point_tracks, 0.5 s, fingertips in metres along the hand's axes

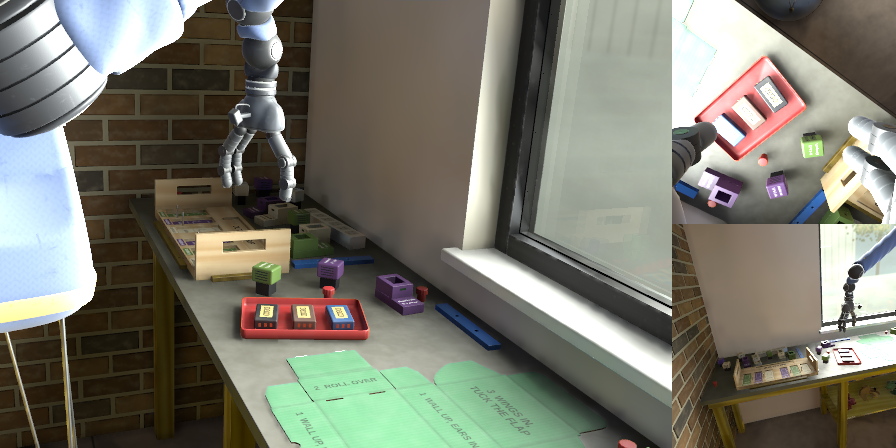R -158 -81 1521, -6 96 28, -80 -22 56, 121, tips 0 -74 177, 15 69 178, -15 69 178. Base. Camera 1518, 6 -96 -28
0: (258.5, 122.9, 1.486)
1: (282.9, 189.4, 1.481)
2: (231.0, 175.9, 1.560)
3 thumb: (0.000, -0.074, 0.177)
4 index: (0.015, 0.069, 0.178)
5 middle: (-0.015, 0.069, 0.178)
base: (0.000, 0.000, 0.000)

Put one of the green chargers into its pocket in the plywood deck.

0: (297.3, 144.1, 1.429)
1: (322.5, 209.3, 1.449)
2: (266.8, 201.7, 1.477)
3 thumb: (0.000, -0.060, 0.177)
4 index: (0.015, 0.053, 0.178)
5 middle: (-0.015, 0.053, 0.178)
